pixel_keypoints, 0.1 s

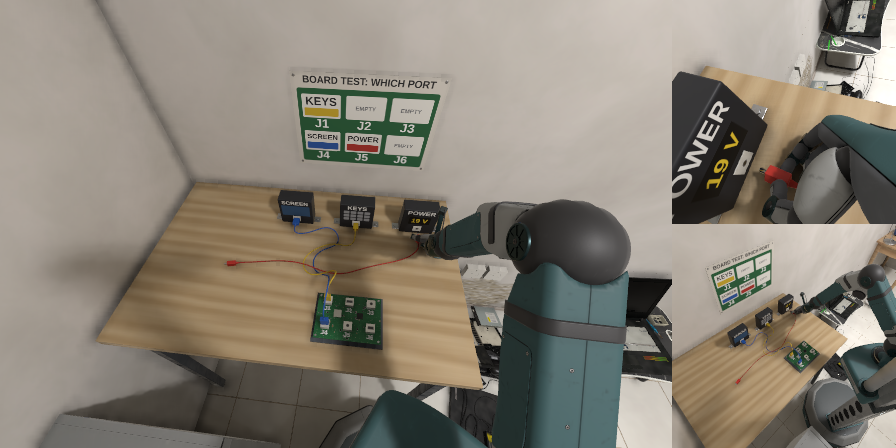R 257 53 884, -50 -13 86, 76 41 50, 2, tips 19 34 106, 18 57 108, 7 45 63. Base. Head 38 51. Camera 734, 0 -63 -77

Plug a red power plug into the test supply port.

R609533505577520507579522501t501511494i503487491m500500500 B500500500
